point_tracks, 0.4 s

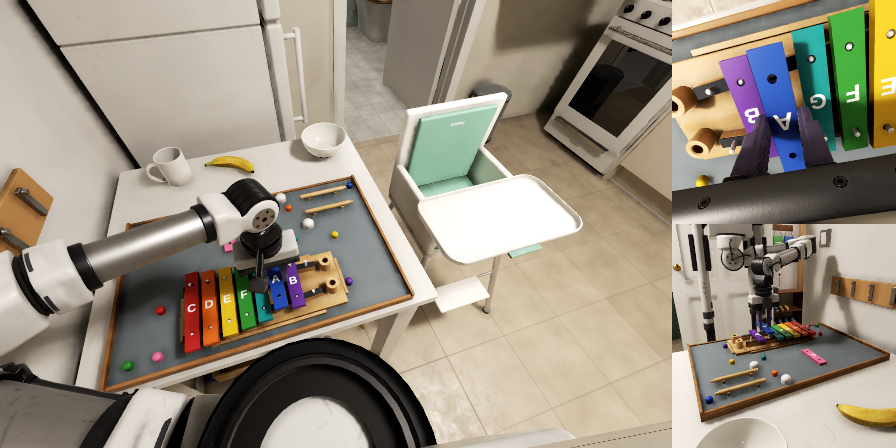R -128 112 611, -1 62 78, -95 23 -19, 27. Base. Camera 645, 0 -62 -79
0: (263.4, 243.8, 0.517)
1: (285.1, 273.2, 0.615)
2: (263.0, 279.0, 0.607)
base: (0.000, 0.000, 0.000)

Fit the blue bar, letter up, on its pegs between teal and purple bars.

0: (263.6, 246.2, 0.523)
1: (278.9, 276.6, 0.619)
2: (269.5, 279.1, 0.616)
